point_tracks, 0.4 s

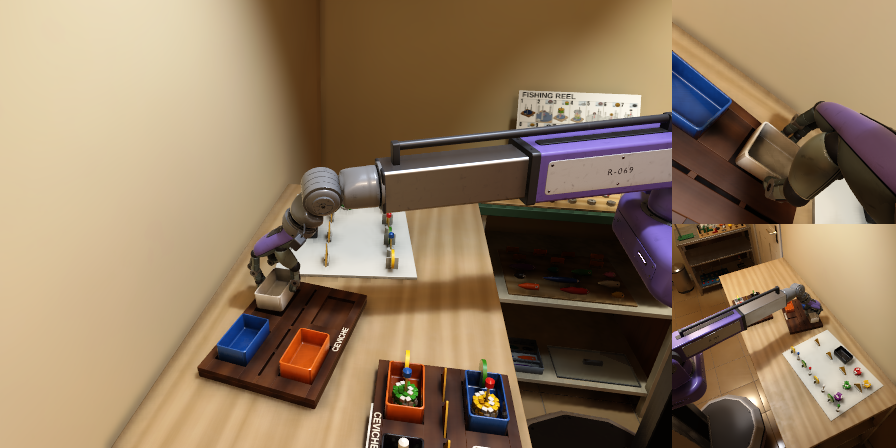R -117 118 945, 9 88 47, -94 -8 33, 51, tips 14 15 122, 23 80 123, 6 80 123, -8 29 64, -17 31 56. Base. Camera 599, 1 -89 -46
0: (265.9, 230.0, 0.888)
1: (291.9, 285.3, 0.934)
2: (259.5, 280.8, 0.957)
3: (0.014, 0.015, 0.122)
4: (0.023, 0.080, 0.123)
5: (0.006, 0.080, 0.123)
6: (-0.008, 0.029, 0.064)
7: (-0.017, 0.031, 0.056)
base: (0.000, 0.000, 0.000)

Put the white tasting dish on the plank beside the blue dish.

0: (269.7, 235.3, 0.894)
1: (288.0, 291.0, 0.940)
2: (262.5, 286.1, 0.958)
3: (0.015, 0.034, 0.118)
4: (0.023, 0.071, 0.122)
5: (0.006, 0.069, 0.120)
6: (-0.008, 0.028, 0.063)
7: (-0.016, 0.031, 0.058)
